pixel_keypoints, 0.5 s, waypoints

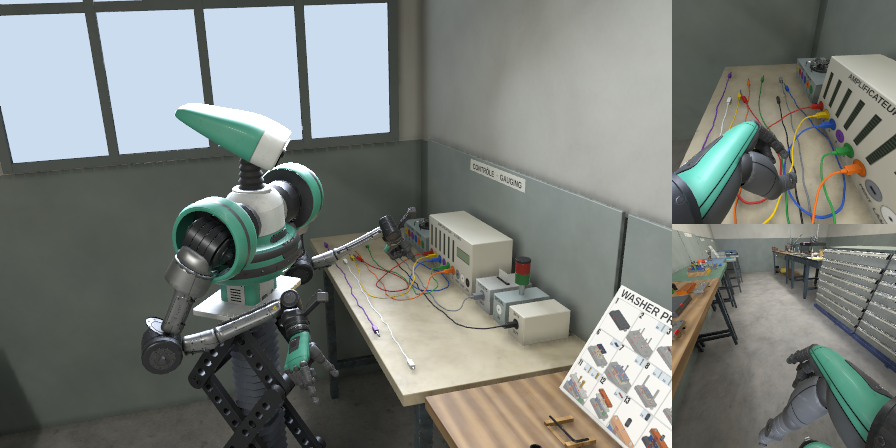R -26 382 1324, 59 81 2, -38 30 -87, 72, tips 15 -12 123, 15 106 124, 6 43 74, -10 40 66, -22 39 60. L 268 121 2018, 61 71 36, 34 18 -92, 12, tips 15 -28 125, 15 -66 126, 7 -43 74, -10 -40 66, -21 -39 60. Base. Camera 850, -5 -95 -30

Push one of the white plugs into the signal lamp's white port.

R458679500495725498480755502t500500500i500500500m500500500r500500500l500500500 L554514500576551498570546502t500500500i500500500m500500500r500500500l500500500 B469503389
